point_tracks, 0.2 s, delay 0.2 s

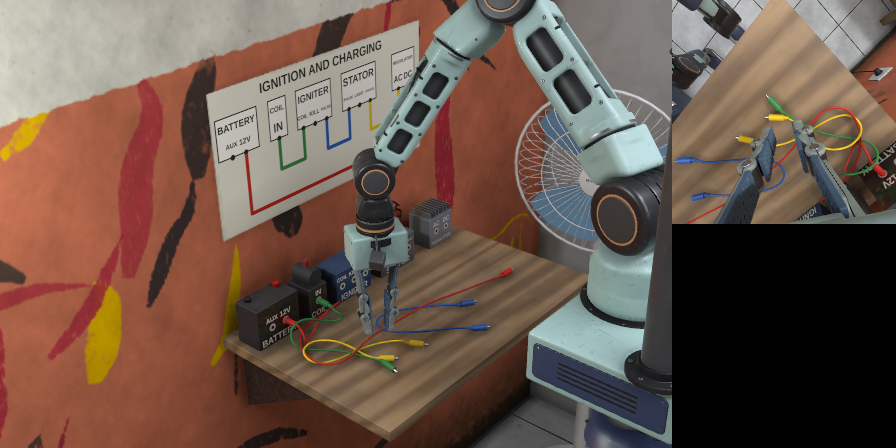R 74 167 1626, 5 89 46, -96 16 -21, 26. Base. Camera 986, -5 -89 -46
0: (375.3, 259.3, 1.570)
1: (389.7, 316.6, 1.630)
2: (364.5, 321.4, 1.621)
base: (0.000, 0.000, 0.000)

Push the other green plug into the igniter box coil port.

0: (385.1, 273.5, 1.556)
1: (395.7, 327.7, 1.625)
2: (377.9, 339.2, 1.596)
